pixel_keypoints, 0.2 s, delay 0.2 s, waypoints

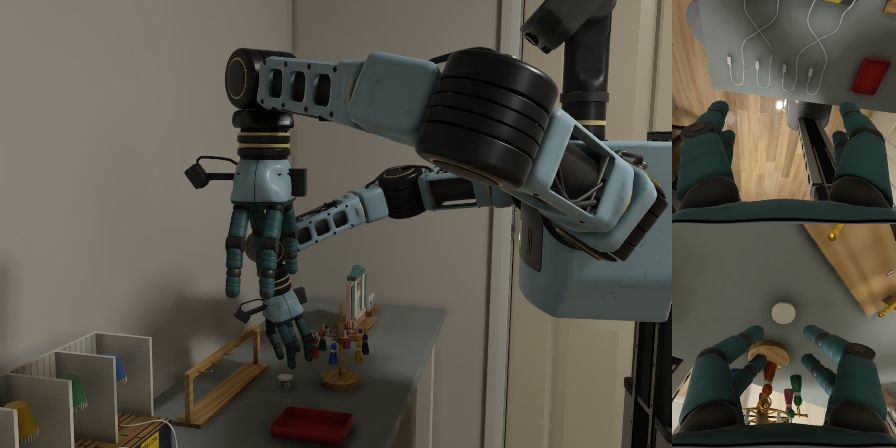R -83 254 1326, 22 94 24, -45 -12 88, 40, tips 19 -28 131, 19 28 131, -19 28 131, -19 -28 131. L -83 58 783, -1 99 13, 14 -13 98, 112, tips 19 66 131, 19 -66 131, -19 -66 131, -19 66 131. Base. Camera 1290, 1 -99 -13

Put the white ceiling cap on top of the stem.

R442613500464703498450689502i500500500m500500500r500500500 L428419499 B500500500
